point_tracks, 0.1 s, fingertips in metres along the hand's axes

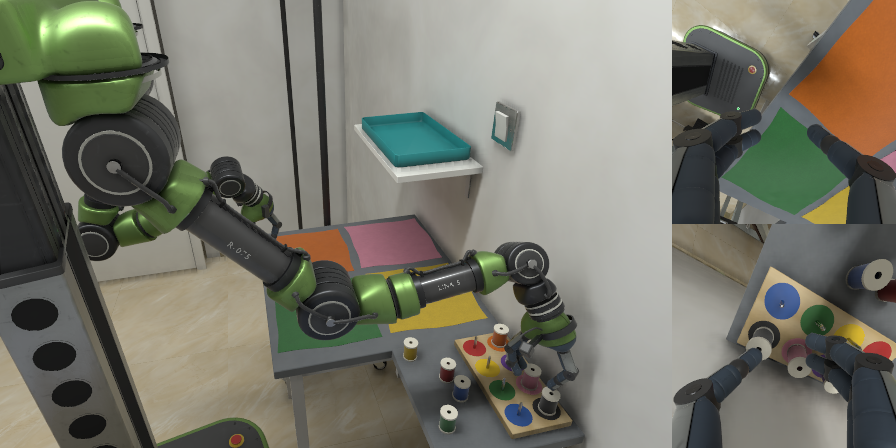R 379 283 851, 4 86 50, -72 -32 61, 43, tips 0 -31 145, 12 30 147, -12 29 147. L -198 58 1210, 3 87 50, 71 -37 60, 46, tips 0 32 146, 12 -31 147, -12 -31 147. Base. Camera 777, -3 -87 -50
0: (547.9, 325.0, 0.791)
1: (552.2, 381.7, 0.832)
2: (518.9, 364.0, 0.871)
3 thumb: (0.000, -0.031, 0.145)
4 index: (0.012, 0.030, 0.147)
5 middle: (-0.012, 0.029, 0.147)
10: (256.3, 205.0, 1.151)
11: (271.3, 239.8, 1.230)
12: (251.4, 249.5, 1.191)
13 thumb: (0.000, 0.032, 0.146)
14 index: (0.012, -0.031, 0.147)
15 middle: (-0.012, -0.031, 0.147)
base: (0.000, 0.000, 0.000)

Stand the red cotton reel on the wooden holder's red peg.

0: (509.7, 314.1, 0.820)
1: (516.0, 368.9, 0.862)
2: (484.3, 353.4, 0.898)
5 middle: (-0.012, 0.030, 0.147)
10: (256.1, 204.9, 1.151)
11: (271.2, 239.7, 1.230)
12: (251.2, 249.5, 1.191)
13 thumb: (0.000, 0.033, 0.146)
14 index: (0.012, -0.031, 0.146)
15 middle: (-0.012, -0.031, 0.146)
